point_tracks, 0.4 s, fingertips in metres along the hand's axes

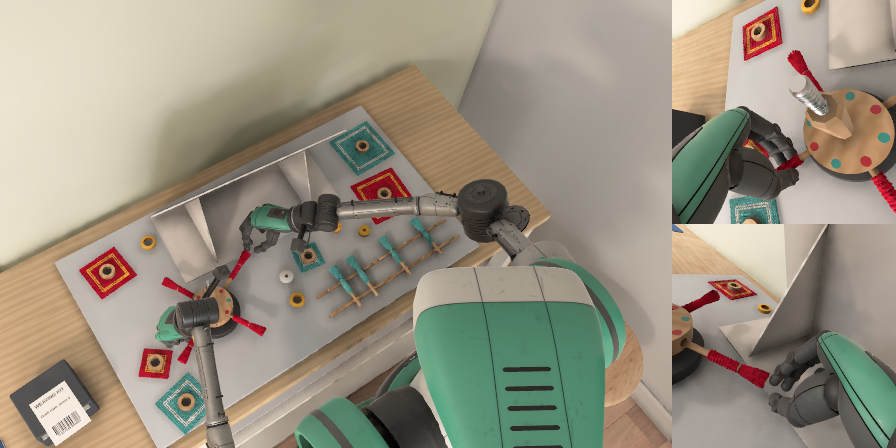R -190 48 1565, -40 60 69, -85 -52 -5, 7, tips 15 33 124, 24 54 126, 6 56 125, -10 40 66, -22 39 60. L -300 236 1445, 19 58 79, 89 25 -39, 8, tips 15 -34 125, 24 -57 125, 7 -57 126, -10 -43 56, -22 -42 51. Base. Camera 2261, 8 -47 -88
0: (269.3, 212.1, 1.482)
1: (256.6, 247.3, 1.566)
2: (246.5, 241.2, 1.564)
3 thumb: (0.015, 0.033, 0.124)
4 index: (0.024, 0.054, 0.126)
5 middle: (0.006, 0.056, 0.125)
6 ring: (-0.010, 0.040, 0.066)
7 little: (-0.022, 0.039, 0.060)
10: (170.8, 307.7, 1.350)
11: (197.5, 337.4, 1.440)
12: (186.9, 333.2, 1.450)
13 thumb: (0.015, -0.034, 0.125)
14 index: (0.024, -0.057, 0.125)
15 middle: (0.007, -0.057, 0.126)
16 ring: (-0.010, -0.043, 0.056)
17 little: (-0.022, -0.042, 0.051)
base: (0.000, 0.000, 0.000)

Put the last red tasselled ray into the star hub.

0: (268.9, 212.5, 1.482)
1: (254.9, 246.9, 1.566)
2: (247.3, 242.4, 1.564)
3 thumb: (0.015, 0.039, 0.124)
4 index: (0.024, 0.050, 0.125)
5 middle: (0.006, 0.051, 0.125)
6 ring: (-0.010, 0.040, 0.065)
10: (170.9, 307.5, 1.350)
11: (196.1, 336.6, 1.441)
12: (188.5, 333.6, 1.449)
13 thumb: (0.020, -0.060, 0.115)
14 index: (0.021, -0.047, 0.121)
15 middle: (0.006, -0.044, 0.119)
16 ring: (-0.010, -0.044, 0.056)
17 little: (-0.021, -0.041, 0.052)
